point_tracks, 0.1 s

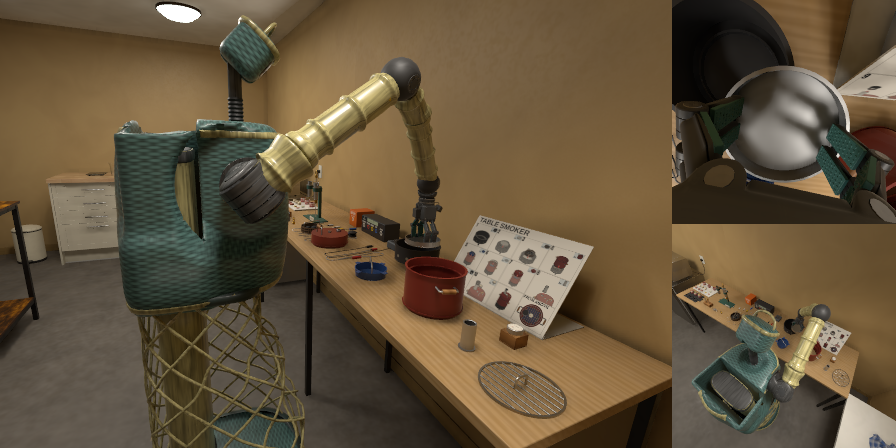R 353 64 1406, -4 97 24, 22 24 -94, 105. Base. Camera 545, 3 -97 -24
0: (424.7, 209.7, 1.377)
1: (415.0, 234.5, 1.465)
2: (429.2, 243.2, 1.347)
base: (0.000, 0.000, 0.000)

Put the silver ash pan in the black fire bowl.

0: (420.9, 210.3, 1.431)
1: (411.8, 234.0, 1.519)
2: (425.2, 242.6, 1.402)
